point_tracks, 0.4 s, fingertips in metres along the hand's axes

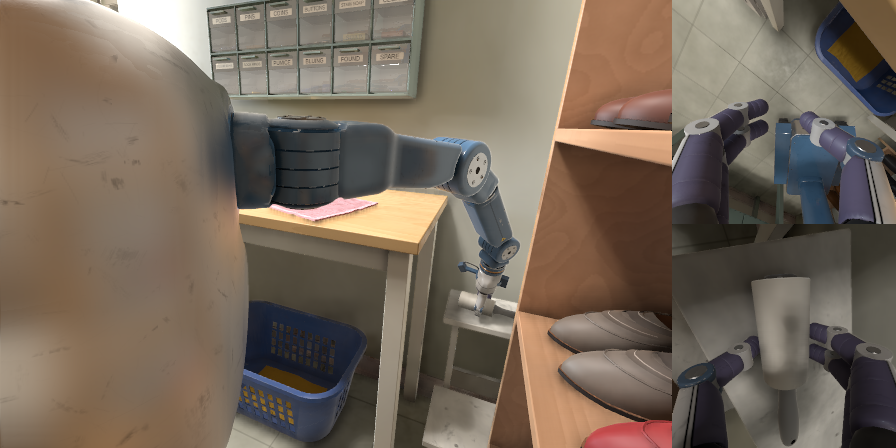R 421 232 948, 9 78 61, 55 -55 63, 43, tips 0 -30 145, 12 30 147, -12 30 146. L -611 -8 901, -2 96 29, 98 -4 21, 31, tips 0 25 146, 12 -23 147, -12 -23 147. Camera 1019, 2 -96 -29
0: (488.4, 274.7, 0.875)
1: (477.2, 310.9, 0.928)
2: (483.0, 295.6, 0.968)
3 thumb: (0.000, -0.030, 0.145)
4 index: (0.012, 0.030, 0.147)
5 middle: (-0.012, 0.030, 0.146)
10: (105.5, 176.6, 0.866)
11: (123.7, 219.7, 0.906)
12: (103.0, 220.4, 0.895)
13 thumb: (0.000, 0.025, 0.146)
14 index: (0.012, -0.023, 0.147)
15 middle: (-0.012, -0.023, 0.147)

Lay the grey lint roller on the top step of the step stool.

0: (488.4, 274.7, 0.874)
1: (475.9, 314.5, 0.920)
2: (484.2, 292.4, 0.976)
3 thumb: (0.000, -0.047, 0.145)
4 index: (0.012, 0.045, 0.147)
5 middle: (-0.012, 0.045, 0.146)
10: (105.5, 176.7, 0.866)
11: (123.8, 219.8, 0.906)
12: (103.0, 220.5, 0.895)
14 index: (0.012, -0.024, 0.147)
15 middle: (-0.012, -0.024, 0.147)
